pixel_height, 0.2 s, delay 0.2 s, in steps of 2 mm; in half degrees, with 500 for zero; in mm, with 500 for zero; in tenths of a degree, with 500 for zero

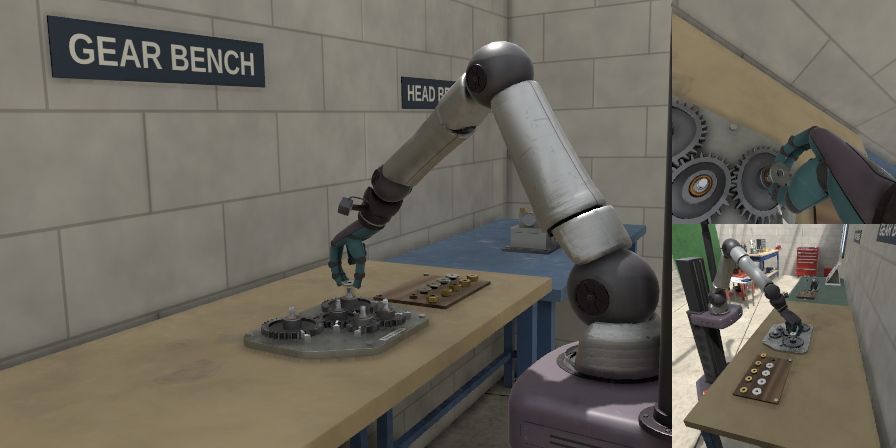R 16 313 1366, 0 100 0, -68 0 73, 27, tips 15 24 124, 24 66 126, 6 66 125, -10 43 56, -22 41 51. Base. Camera 1241, 0 14 99, 100 3 0

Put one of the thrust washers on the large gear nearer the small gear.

R348281462500500500485t501509498i499495499m500496499r500499500l500500500 B500500500
